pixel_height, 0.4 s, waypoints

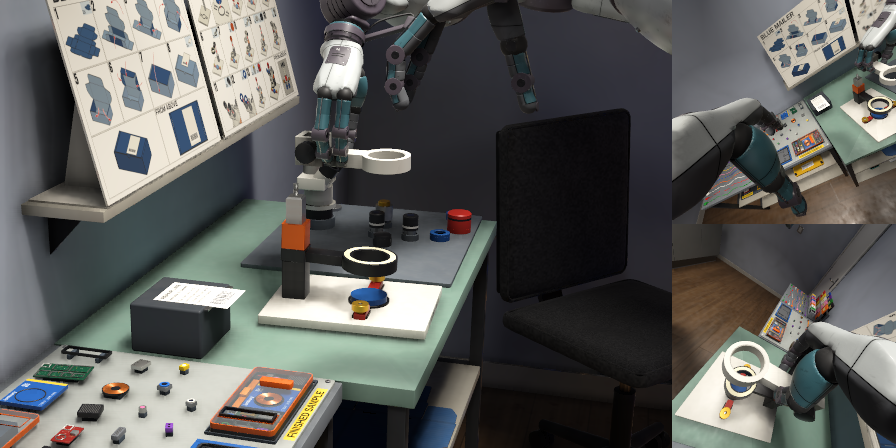R 14 407 1708, 0 100 -1, -32 -1 -95, 26, tips 20 33 153, 29 79 155, 5 80 154. L 151 237 1269, 0 100 0, 98 0 -22, 119, tips 22 14 152, 30 -130 154, 6 -130 154. Base. Camera 662, 0 30 96, 100 -1 0

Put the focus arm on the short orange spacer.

R325169229500488500485t505538486i500474490m501488495 L464094426500500500500
